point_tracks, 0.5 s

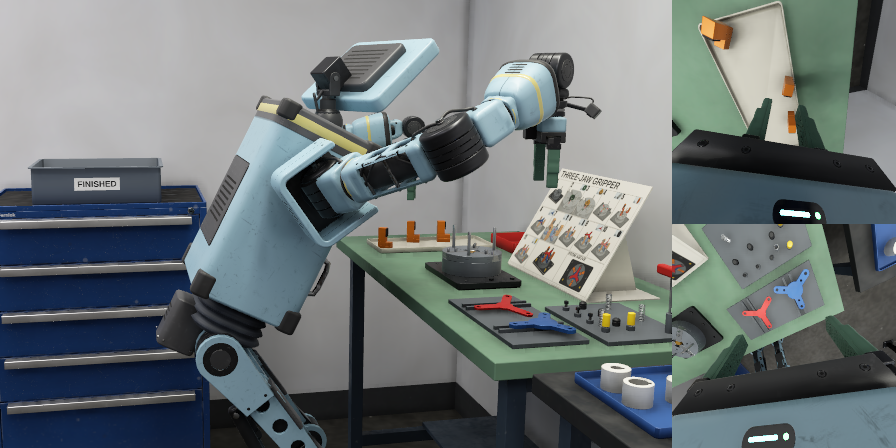R 413 -91 1638, 0 99 17, -3 17 -99, 110. L 232 -88 2556, -1 99 17, 21 -16 96, 34. Base. Camera 487, 1 -99 -17
0: (547.1, 115.8, 1.618)
1: (537.3, 173.4, 1.702)
2: (551.6, 180.9, 1.574)
10: (411.3, 155.4, 2.536)
11: (411.5, 193.3, 2.582)
12: (409.4, 195.5, 2.530)
base: (0.000, 0.000, 0.000)

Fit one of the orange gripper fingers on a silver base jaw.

0: (547.1, 115.7, 1.618)
1: (537.3, 173.4, 1.702)
2: (551.7, 180.9, 1.574)
10: (410.9, 171.1, 2.551)
11: (410.6, 208.3, 2.598)
12: (409.3, 211.1, 2.546)
